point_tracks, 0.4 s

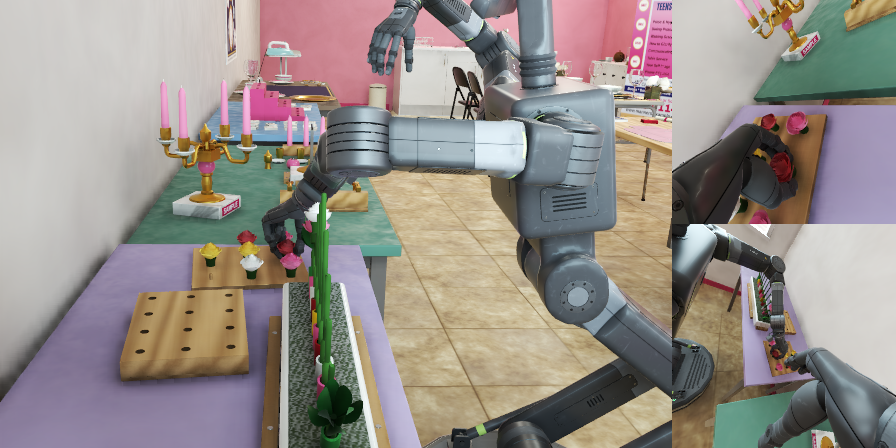R 143 -358 1548, -3 96 29, -53 23 -81, 96, tips 15 -12 123, 21 106 124, 4 106 125, -13 107 122, -28 104 102. L -103 60 1404, -6 94 33, 80 24 -55, 20, tips 15 -25 124, 24 -62 126, 6 -58 125, -10 -41 59, -21 -40 54. Base. Camera 501, 3 -96 -29
0: (399.8, 12.8, 1.513)
1: (408.1, 66.4, 1.596)
2: (385.1, 68.6, 1.501)
3: (0.015, -0.012, 0.123)
4: (0.021, 0.106, 0.124)
5: (0.004, 0.106, 0.125)
6: (-0.013, 0.107, 0.122)
7: (-0.028, 0.104, 0.102)
10: (287.9, 196.9, 1.364)
11: (293.0, 254.4, 1.393)
12: (278.6, 249.3, 1.414)
13: (0.015, -0.025, 0.124)
14: (0.024, -0.062, 0.126)
15: (0.006, -0.058, 0.125)
16: (-0.010, -0.041, 0.059)
17: (-0.021, -0.040, 0.054)
base: (0.000, 0.000, 0.000)

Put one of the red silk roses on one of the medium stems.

0: (399.9, 12.8, 1.513)
1: (408.2, 66.3, 1.596)
2: (385.1, 68.6, 1.501)
10: (288.6, 173.9, 1.337)
11: (291.1, 232.2, 1.369)
12: (281.9, 229.3, 1.382)
13: (0.016, -0.033, 0.123)
14: (0.023, -0.055, 0.124)
15: (0.006, -0.056, 0.124)
16: (-0.010, -0.041, 0.058)
17: (-0.021, -0.041, 0.053)
